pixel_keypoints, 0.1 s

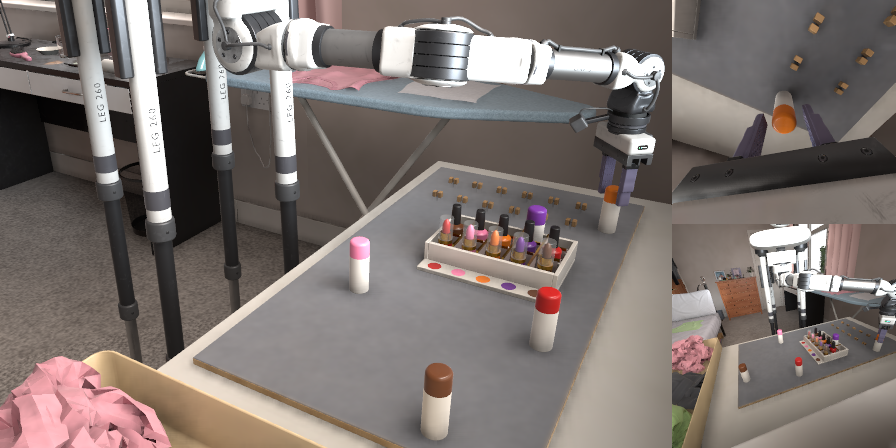R 511 -57 1169, 1 90 43, -15 -43 89, 51. Base. Camera 540, 0 -90 -43

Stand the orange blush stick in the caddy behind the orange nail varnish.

R786359500781460510767446491
